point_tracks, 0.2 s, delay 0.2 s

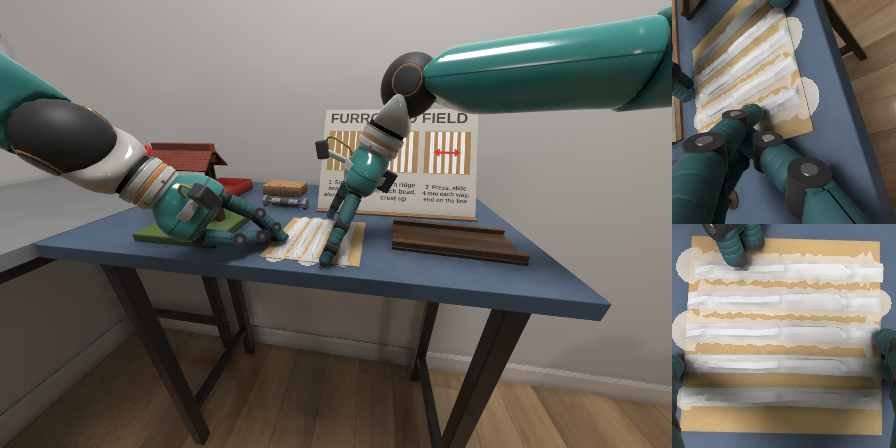R -5 12 388, -42 79 45, 11 -45 89, 126, tips 0 -82 142, 12 72 147, -12 79 144. L -115 34 357, 65 51 57, -36 86 -36, 0, tips 0 -26 139, 12 -24 156, -12 -23 156. Base. Head -5 25. Camera 989, 0 -91 -42
0: (365.3, 167.5, 0.335)
1: (326.0, 253.8, 0.323)
2: (336.2, 212.7, 0.453)
3: (0.000, -0.082, 0.142)
4: (0.012, 0.072, 0.147)
5: (-0.012, 0.079, 0.144)
10: (185.7, 202.5, 0.289)
11: (260.0, 250.2, 0.354)
12: (266.0, 238.9, 0.361)
13: (0.000, -0.026, 0.139)
14: (0.012, -0.024, 0.156)
15: (-0.012, -0.023, 0.156)
base: (0.000, 0.000, 0.000)
head: (-0.092, 0.434)

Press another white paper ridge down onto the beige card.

0: (361.4, 168.8, 0.337)
1: (322.3, 254.7, 0.325)
2: (333.5, 213.6, 0.455)
3: (0.000, -0.078, 0.144)
4: (0.012, 0.074, 0.146)
5: (-0.012, 0.075, 0.147)
10: (185.9, 203.1, 0.290)
11: (260.0, 250.8, 0.354)
12: (266.0, 239.6, 0.361)
13: (0.000, -0.032, 0.132)
14: (0.012, -0.018, 0.155)
15: (-0.012, -0.018, 0.156)
